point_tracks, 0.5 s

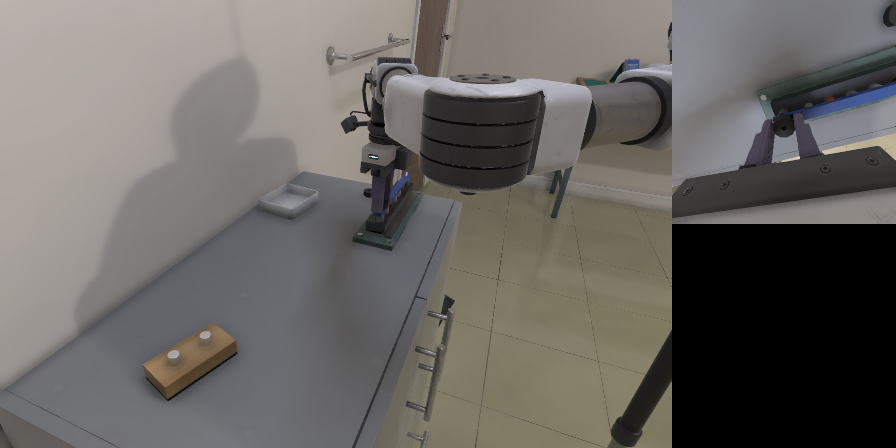R 85 -41 794, -3 88 48, 46 -41 79, 27. Base. Camera 419, 3 -88 -48
0: (385.7, 139.4, 0.737)
1: (375.2, 206.1, 0.776)
2: (384.6, 196.9, 0.813)
base: (0.000, 0.000, 0.000)

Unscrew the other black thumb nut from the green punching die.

0: (385.5, 139.0, 0.737)
1: (384.0, 202.8, 0.787)
2: (376.1, 199.2, 0.800)
